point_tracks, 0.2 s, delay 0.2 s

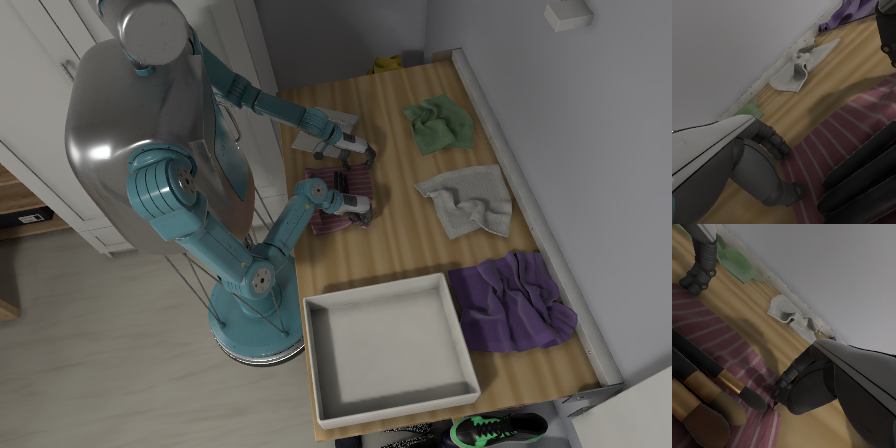R 74 -13 1336, 20 51 84, 98 -16 -14, 0, tips 16 42 123, 17 54 124, 3 44 124. L 70 -185 1446, 15 56 82, -99 15 8, 45, tips 14 -16 124, 21 -76 125, 4 -77 125. Base. Camera 1915, -11 -54 -84
0: (353.5, 195.6, 1.236)
1: (356.8, 219.0, 1.338)
2: (363.5, 218.0, 1.335)
3: (0.016, 0.042, 0.123)
4: (0.017, 0.054, 0.124)
5: (0.003, 0.044, 0.124)
10: (352.6, 137.9, 1.348)
11: (347.0, 166.4, 1.448)
12: (367.4, 163.1, 1.443)
13: (0.014, -0.016, 0.124)
14: (0.021, -0.076, 0.125)
15: (0.004, -0.077, 0.125)
base: (0.000, 0.000, 0.000)

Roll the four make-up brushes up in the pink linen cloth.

0: (353.7, 195.9, 1.237)
1: (356.9, 219.3, 1.339)
2: (363.6, 218.2, 1.336)
3: (0.019, 0.068, 0.110)
4: (0.020, 0.036, 0.116)
5: (0.006, 0.036, 0.119)
10: (352.0, 138.7, 1.351)
11: (353.9, 165.8, 1.450)
12: (360.4, 164.7, 1.448)
13: (0.018, -0.051, 0.115)
14: (0.020, -0.054, 0.120)
15: (0.004, -0.063, 0.122)
